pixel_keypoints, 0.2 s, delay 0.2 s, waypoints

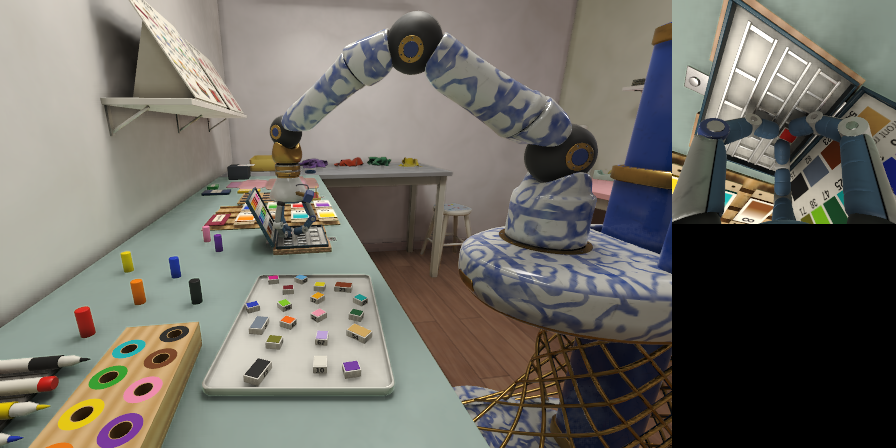R -115 28 811, 0 96 29, -99 4 -13, 15, tips 0 -15 131, 15 6 132, -15 6 132. Base. Camera 277, 0 -96 -29

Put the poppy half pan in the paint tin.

R452445501458514499450515501t500500500i496500498m504500498 B500500500
